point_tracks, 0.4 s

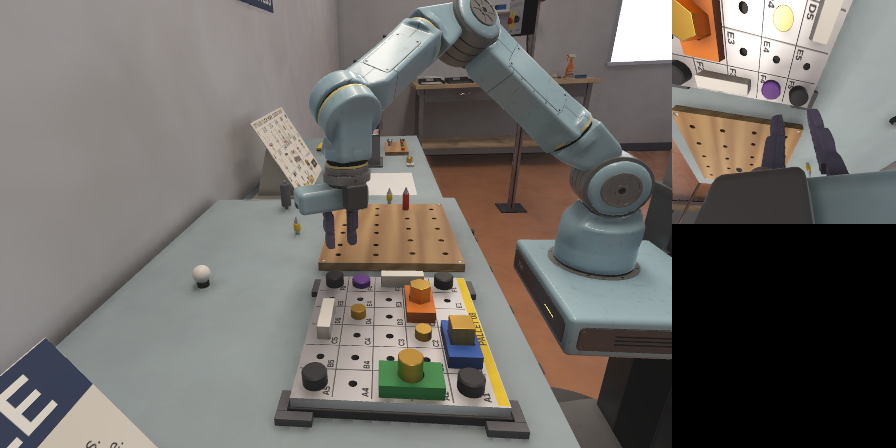R 19 20 634, 4 92 38, -94 16 -29, 24. Base. Camera 359, -5 -92 -38
0: (345.3, 160.2, 0.589)
1: (360.3, 233.4, 0.641)
2: (334.0, 238.1, 0.628)
base: (0.000, 0.000, 0.000)

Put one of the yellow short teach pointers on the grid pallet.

0: (320.3, 146.1, 0.688)
1: (336.1, 211.0, 0.737)
2: (312.0, 213.3, 0.732)
